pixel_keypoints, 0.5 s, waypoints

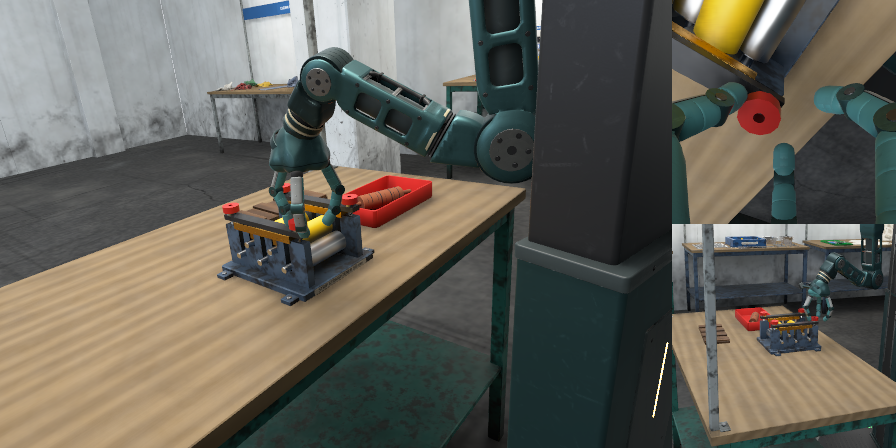R -47 -5 788, 8 93 36, 80 15 -58, 55, tips 0 -40 153, 30 17 153, -29 17 152. Base. Camera 411, -9 -93 -36

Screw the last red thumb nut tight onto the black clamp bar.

R478392474469495473501505478t500512497i500500500m501499500 B500500500
